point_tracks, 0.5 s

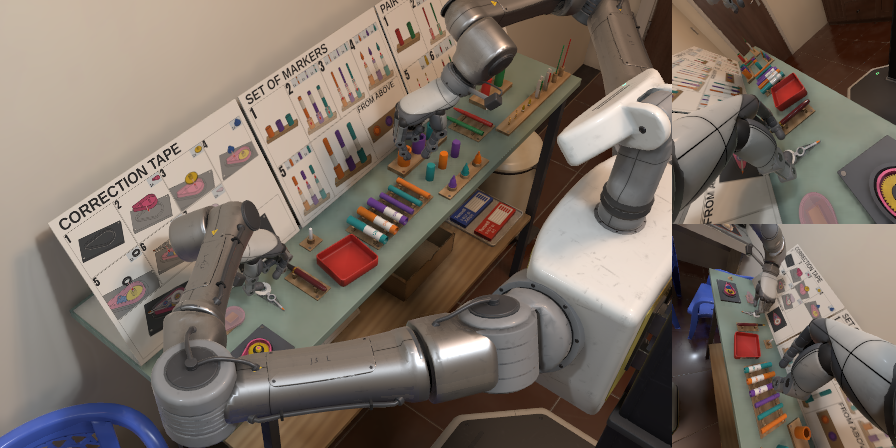R 148 -131 1383, 0 69 72, -100 7 -7, 7, tips 16 33 134, 17 67 135, 7 47 80, -11 43 71. L -127 109 1397, 2 68 73, -73 52 -46, 11, tips 17 -32 122, 18 -71 124, 7 -47 80, -11 -43 71. Base. Camera 1123, 0 -69 -72
0: (420.7, 99.1, 1.296)
1: (422.8, 151.3, 1.384)
2: (408.0, 152.3, 1.382)
3: (0.016, 0.033, 0.134)
4: (0.017, 0.067, 0.135)
5: (0.007, 0.047, 0.080)
6: (-0.011, 0.043, 0.071)
10: (260.7, 238.7, 1.309)
11: (260.5, 286.1, 1.390)
12: (273.1, 277.0, 1.404)
13: (0.017, -0.032, 0.122)
14: (0.018, -0.071, 0.124)
15: (0.007, -0.047, 0.080)
16: (-0.011, -0.043, 0.071)
base: (0.000, 0.000, 0.000)

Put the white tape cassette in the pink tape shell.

4: (0.016, 0.067, 0.135)
6: (-0.011, 0.043, 0.072)
10: (260.7, 248.1, 1.324)
11: (261.1, 293.7, 1.406)
12: (272.4, 285.3, 1.419)
13: (0.017, -0.035, 0.122)
14: (0.018, -0.067, 0.123)
15: (0.007, -0.047, 0.079)
